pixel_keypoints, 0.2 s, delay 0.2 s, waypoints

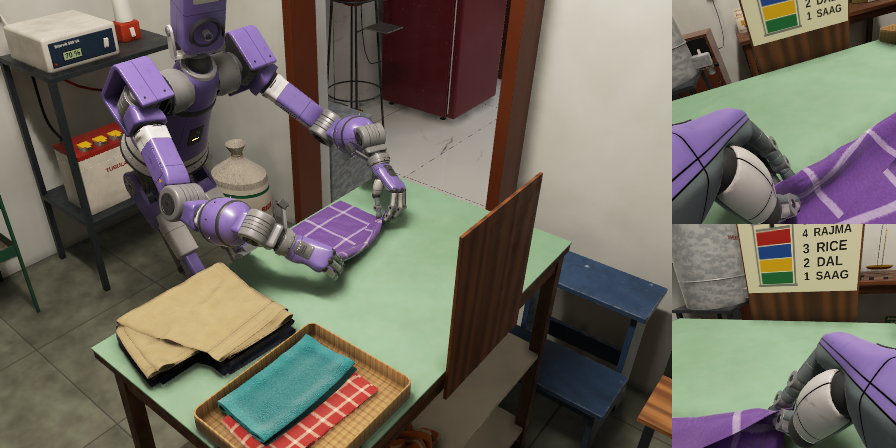R 5 99 1553, 52 41 75, 74 23 -63, 0, tips 14 44 122, 21 49 125, 4 44 123, -13 47 121. L 126 -23 1754, -18 95 23, -74 -29 60, 11, tips 15 -36 123, 21 -62 126, 4 -62 125, -13 -62 122. Base. Camera 1766, -2 -84 -54

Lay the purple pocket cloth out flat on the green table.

R474532500497557501505563499t505527485i497477488m501494496r500500500 L555422500538481505555491495t500517501i500486500m500487500r501488499 B500500500
